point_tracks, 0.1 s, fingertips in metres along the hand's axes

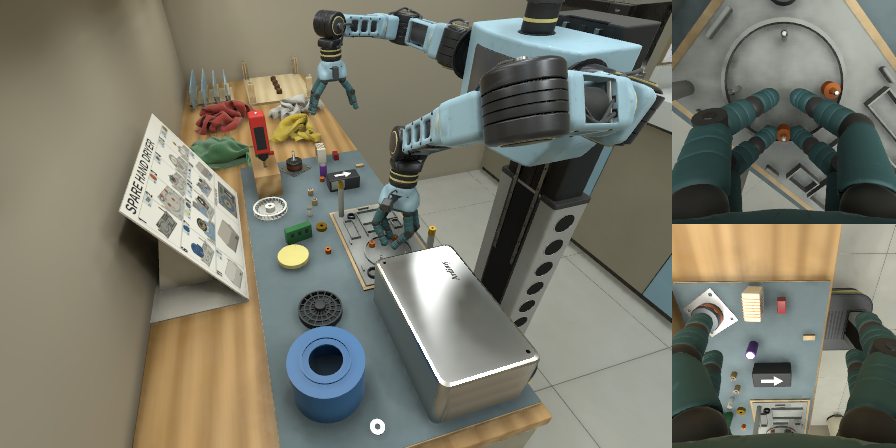R -9 -362 1105, 4 78 62, 96 -20 19, 112, tips 19 -66 131, 19 66 131, -19 66 131, -19 -66 131. L 130 34 824, -8 89 45, -87 -29 40, 8, tips 19 12 131, 19 -12 131, -19 -13 131, -19 12 131. Base. Camera 1440, -3 -79 -62
0: (330.4, 63.2, 1.030)
1: (311.2, 107.6, 1.092)
2: (352.7, 101.8, 1.117)
3 thumb: (0.019, -0.066, 0.131)
4 index: (0.019, 0.066, 0.131)
5 middle: (-0.019, 0.066, 0.131)
6 ring: (-0.019, -0.066, 0.131)
10: (400.4, 188.8, 0.770)
11: (386.3, 235.9, 0.830)
12: (397.6, 239.6, 0.819)
13 thumb: (0.019, 0.012, 0.131)
14 index: (0.019, -0.012, 0.131)
15 middle: (-0.019, -0.013, 0.131)
16 ring: (-0.019, 0.012, 0.131)
base: (0.000, 0.000, 0.000)

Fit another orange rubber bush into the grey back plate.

0: (330.4, 63.2, 1.030)
1: (311.2, 107.6, 1.092)
2: (352.7, 101.9, 1.117)
10: (400.6, 188.9, 0.771)
11: (386.3, 235.8, 0.831)
12: (397.7, 239.5, 0.820)
15 middle: (-0.019, -0.006, 0.129)
16 ring: (-0.019, 0.006, 0.128)
